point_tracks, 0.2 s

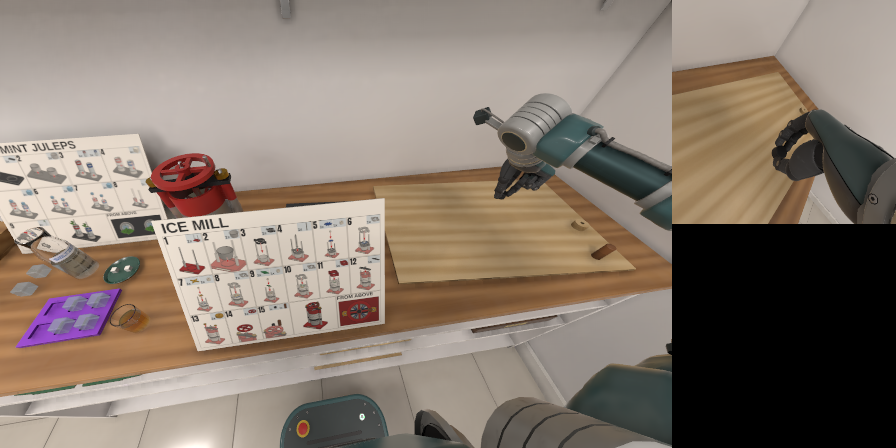R 415 -81 557, 2 66 75, 90 -34 28, 14, tips 14 33 125, 24 62 125, 6 62 125, -10 43 56, -22 42 51. Base. Head -9 49. Camera 556, 0 -66 -75
0: (533.5, 146.1, 0.467)
1: (497.3, 192.4, 0.552)
2: (506.7, 188.3, 0.562)
3: (0.014, 0.033, 0.125)
4: (0.024, 0.062, 0.125)
5: (0.006, 0.062, 0.125)
6: (-0.010, 0.043, 0.056)
7: (-0.022, 0.042, 0.051)
base: (0.000, 0.000, 0.000)
head: (-0.150, 0.849)

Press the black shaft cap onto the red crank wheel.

0: (508.1, 137.1, 0.464)
1: (477.9, 184.6, 0.550)
2: (482.4, 181.5, 0.558)
3: (0.015, 0.048, 0.120)
4: (0.023, 0.055, 0.124)
5: (0.006, 0.055, 0.123)
6: (-0.011, 0.043, 0.055)
7: (-0.021, 0.041, 0.052)
